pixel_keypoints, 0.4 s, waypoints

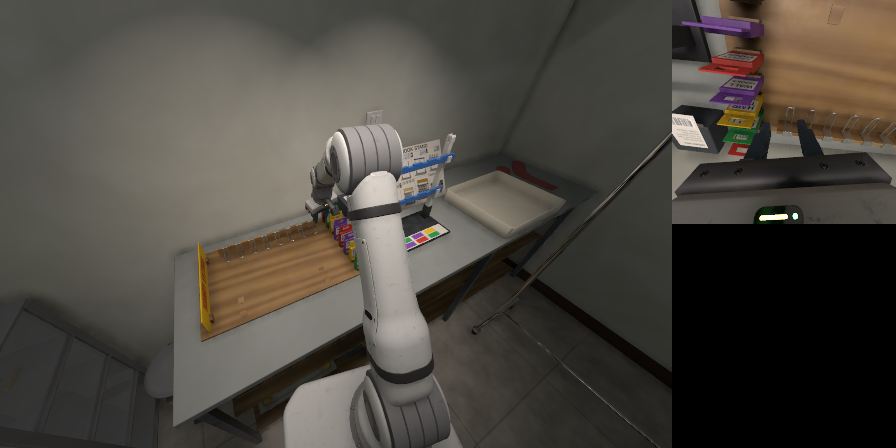R -62 -26 893, -10 55 83, -79 46 -40, 38. Base. Head -14 41. Camera 715, 0 -75 -66

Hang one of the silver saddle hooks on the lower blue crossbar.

R478479609481497598470503604 B500500500
